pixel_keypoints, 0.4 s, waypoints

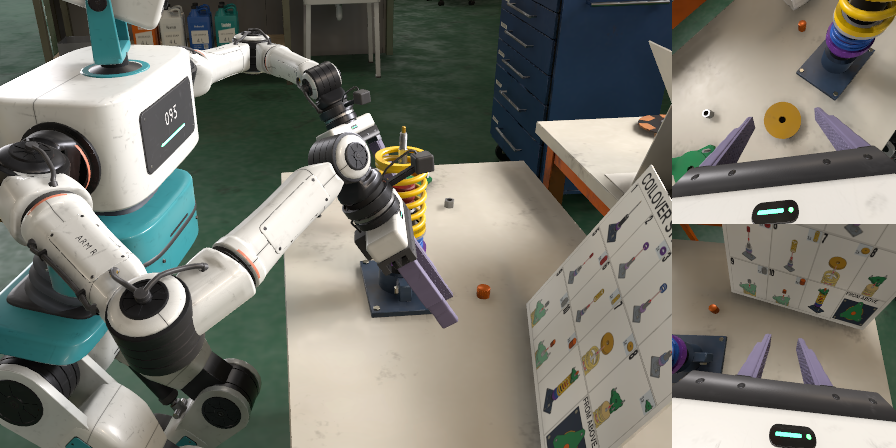R 148 111 965, 56 74 38, -3 47 -88, 48. L 85 -45 1376, 43 90 10, -61 37 -70, 112. Base. Camera 670, -2 -89 -46

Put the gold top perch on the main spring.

R561524500 L525418513
